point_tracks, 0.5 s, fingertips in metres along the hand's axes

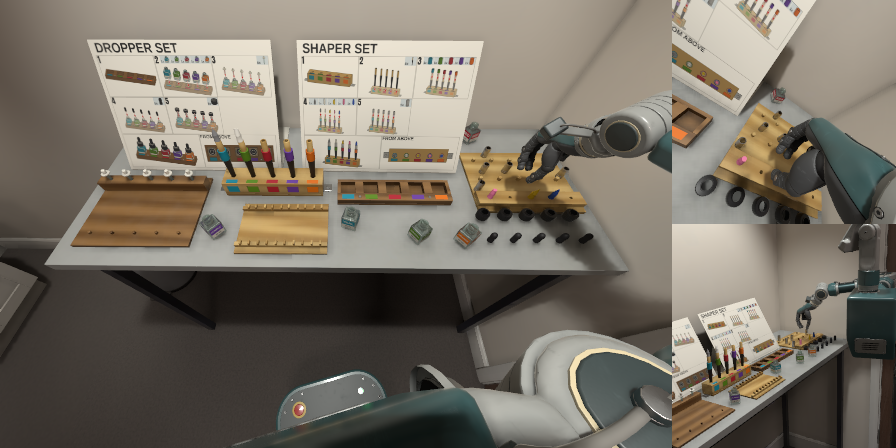R 427 -117 588, 1 55 83, 10 -83 55, 22, tips 15 28 124, 24 65 125, 6 65 125, -10 40 66, -21 39 60. Base. Camera 536, 0 -55 -83
0: (566.8, 123.3, 0.488)
1: (530.9, 177.3, 0.576)
2: (525.1, 163.4, 0.599)
3 thumb: (0.015, 0.028, 0.124)
4 index: (0.024, 0.065, 0.125)
5 middle: (0.006, 0.065, 0.125)
6 ring: (-0.010, 0.040, 0.066)
7 little: (-0.021, 0.039, 0.060)
base: (0.000, 0.000, 0.000)

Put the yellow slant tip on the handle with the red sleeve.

0: (583.7, 140.6, 0.515)
1: (546.4, 189.6, 0.603)
2: (540.5, 176.0, 0.627)
3 thumb: (0.015, 0.027, 0.125)
6 ring: (-0.010, 0.041, 0.065)
